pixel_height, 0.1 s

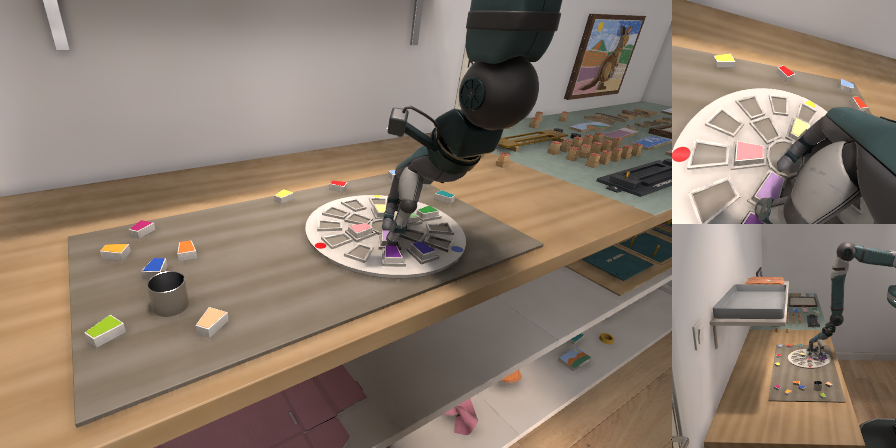R 89 283 509, -31 94 -16, -1 17 99, 22, tips 15 21 124, 15 72 126, 6 44 73. Base. Camera 318, 2 48 88, 100 -4 0

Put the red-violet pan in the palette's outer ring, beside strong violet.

R389219048500500500499t500500500i500499500m500500500 B500500500
